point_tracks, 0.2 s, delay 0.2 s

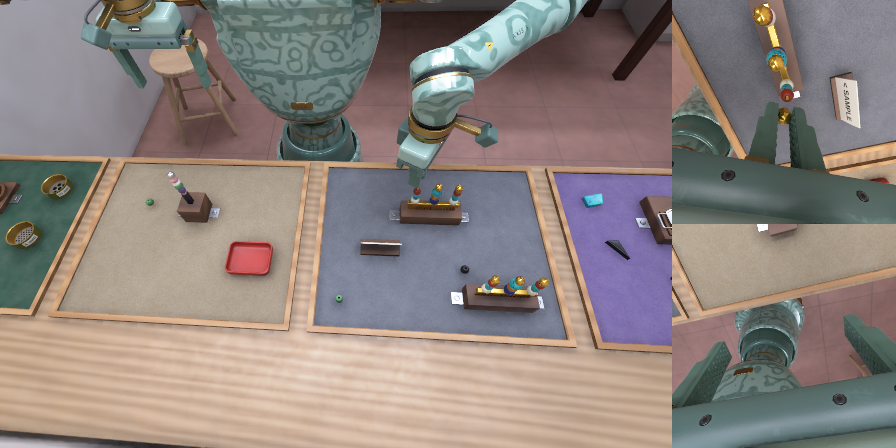R -292 -257 619, 5 49 87, -100 -3 7, 110. L 150 -88 642, 5 49 87, -54 75 -38, 13. Base. Camera 657, -5 -49 -87
0: (133.9, 9.3, 0.515)
1: (206.5, 78.4, 0.615)
2: (136.1, 78.4, 0.624)
10: (428.2, 128.3, 0.537)
11: (412.3, 181.6, 0.636)
12: (420.4, 169.2, 0.648)
base: (0.000, 0.000, 0.000)

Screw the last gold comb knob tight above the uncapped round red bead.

0: (134.0, 9.3, 0.515)
1: (206.6, 78.4, 0.615)
2: (136.2, 78.4, 0.624)
10: (432.7, 129.9, 0.531)
11: (418.5, 181.3, 0.631)
12: (422.3, 173.3, 0.639)
